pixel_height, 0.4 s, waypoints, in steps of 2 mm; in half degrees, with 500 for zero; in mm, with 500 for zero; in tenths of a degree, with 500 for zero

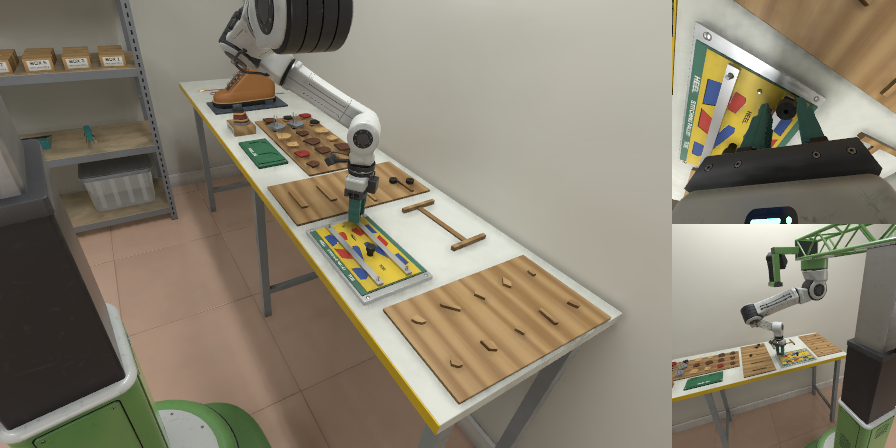R 82 551 851, 0 100 0, 35 0 94, 36. Base. Camera 1450, 3 57 82, 100 -5 0

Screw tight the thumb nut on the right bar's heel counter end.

R359212449500500500491 B500500500
